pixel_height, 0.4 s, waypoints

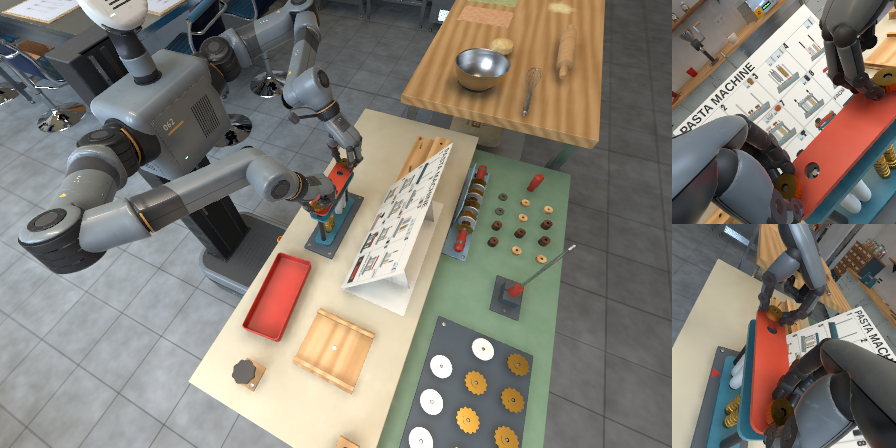R -80 645 472, 0 100 1, 79 0 62, 25, tips 17 23 123, 25 64 126, 6 65 125, -13 40 66. L -9 644 620, 0 100 -1, -78 0 62, 24, tips 17 -25 124, 25 -66 125, 6 -66 125, -13 -40 67. Base. Camera 857, -4 85 53, 100 5 0

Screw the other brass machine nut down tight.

R317203211499513500481t502516497i499490497m500493497r500500498 L343160213500517499482t502486496i499508498m500506497r500500498 B500500500
